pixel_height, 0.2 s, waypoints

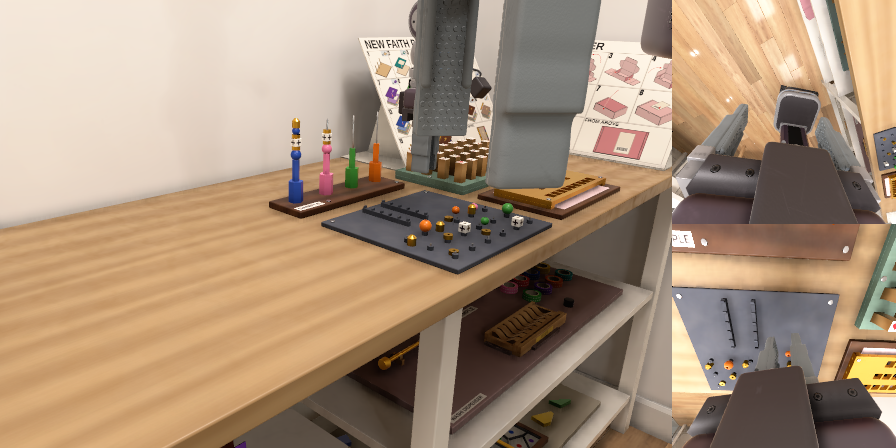R 151 229 963, 0 100 0, 52 1 86, 20. L 66 49 273, 0 100 0, -15 0 99, 94. Base. Camera 303, 1 33 94, 100 -3 0

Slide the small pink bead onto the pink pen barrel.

R449174057501492499500 L476129254500500500500 B500500500
